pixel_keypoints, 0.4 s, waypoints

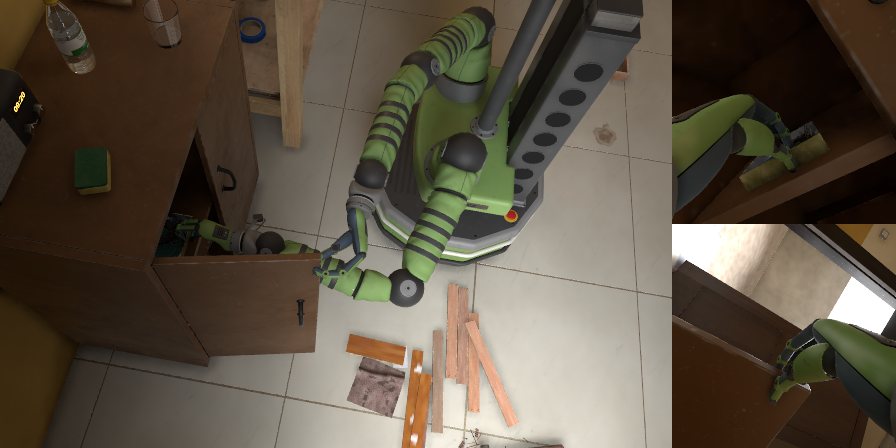R -43 91 1272, -82 51 -25, 57 75 -34, 20, tips 15 16 147, 23 50 144, 6 51 144. L -408 34 1631, -75 17 64, 64 44 63, 16, tips 15 -26 147, 23 -57 144, 6 -57 144. Camera 2010, 5 -44 -90

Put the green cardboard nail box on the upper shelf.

R524516501476553499482566503t501517501i498489495m500495498 L383501488363518491348507485t499515499i500497500m500497500
